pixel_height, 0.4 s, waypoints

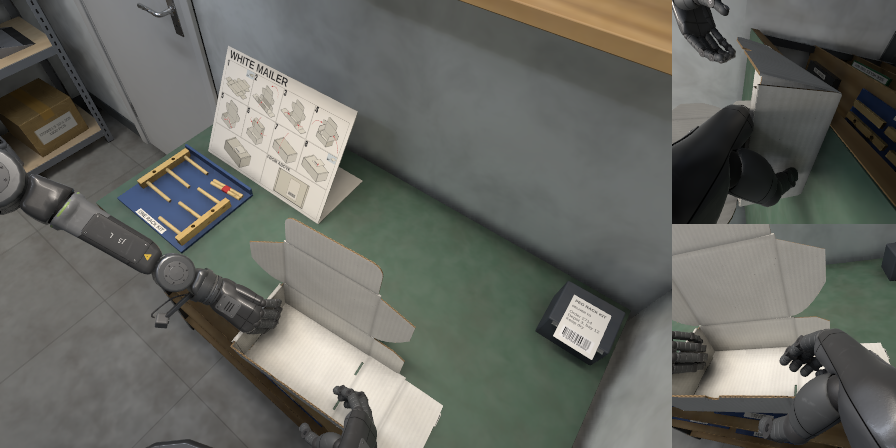R -19 753 162, -52 68 51, 71 2 70, 64, tips 15 7 125, 21 87 125, 4 87 125, -12 88 122, -28 89 109. L -144 826 369, 46 80 38, -67 4 74, 4, tips 15 -36 123, 21 -57 124, 4 -54 124, -12 -53 120, -28 -55 109. Base. Camera 862, 0 81 59, 100 0 0

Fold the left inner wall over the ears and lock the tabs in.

R323411109500500500501t500500500m500501500r500500500l500500500 L267318015502500504496t501493498i500502500m501502500r500499501l500500500 B500500500
